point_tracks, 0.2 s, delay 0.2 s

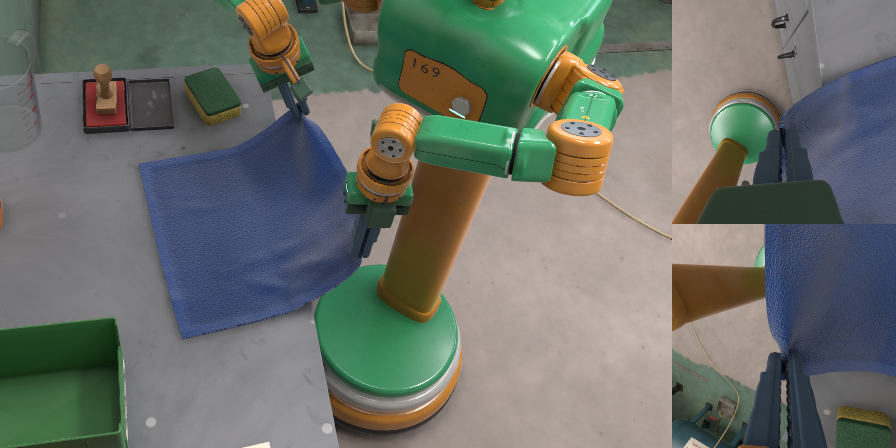R -57 -178 1264, 17 42 89, -91 41 -2, 4. L 33 33 1126, -16 61 78, -98 -2 -19, 4. Camera 1910, 11 -58 -81
0: (280.3, 62.2, 1.157)
1: (305.3, 104.9, 1.265)
2: (291.0, 111.3, 1.264)
10: (377.0, 191.5, 1.033)
11: (350.9, 247.1, 1.123)
12: (367.6, 247.3, 1.128)

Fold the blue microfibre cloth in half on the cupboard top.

0: (278.4, 58.0, 1.154)
1: (301.5, 103.4, 1.260)
2: (289.6, 108.5, 1.260)
10: (377.2, 190.7, 1.027)
11: (350.9, 245.6, 1.119)
12: (365.0, 245.6, 1.123)
